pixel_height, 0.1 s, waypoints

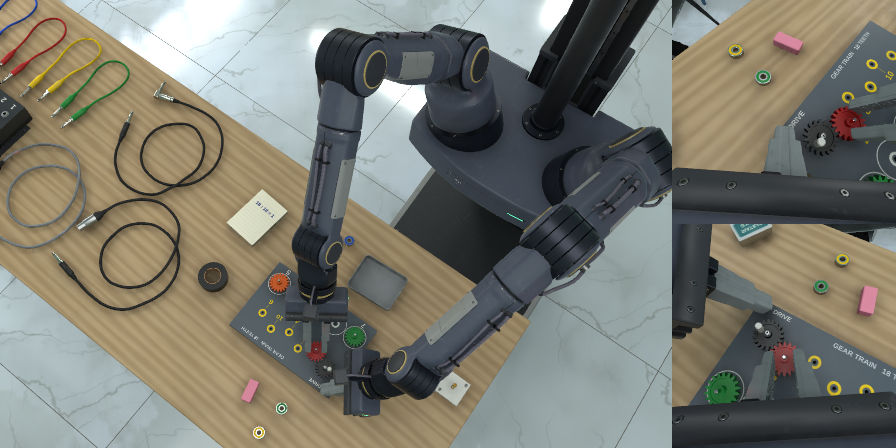R -18 1290 303, -1 81 -58, -100 0 2, 19. L 5 1304 223, -61 79 2, 2 0 100, 0. Base. Camera 1338, 1 92 39, 100 -1 0

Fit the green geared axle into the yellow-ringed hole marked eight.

R322338072500499500500 L328388030500501500501 B500500500
